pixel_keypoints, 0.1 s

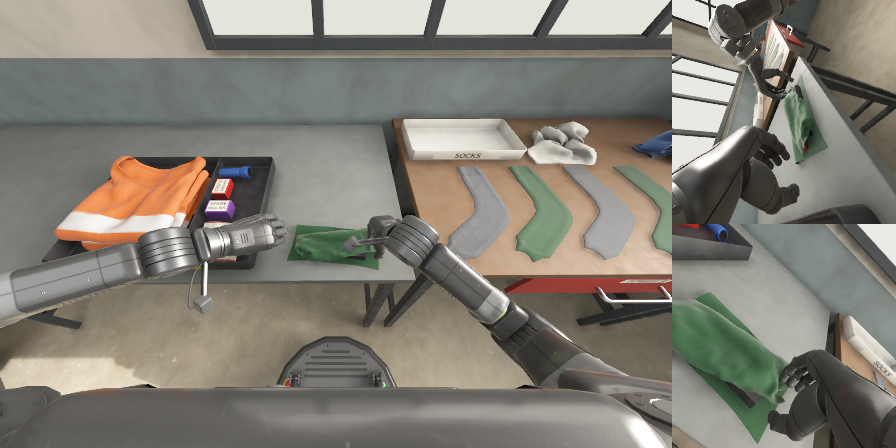R 106 59 605, 0 58 82, -9 -81 58, 42, tips 15 18 124, 21 75 125, 4 76 125, -13 76 122, -28 78 110. L -167 37 561, 0 -1 100, -98 21 0, 35, tips 15 -22 124, 21 -72 125, 4 -72 125, -12 -72 122, -28 -74 109. Base. Head 0 52. Camera 561, 0 -58 -82

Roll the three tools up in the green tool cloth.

R545494509540545512536520504t500500500i500499500m500500500r500499500l500499500 L415528500423524500442517500t500500500i500500500r500500500l500500500 B500500500
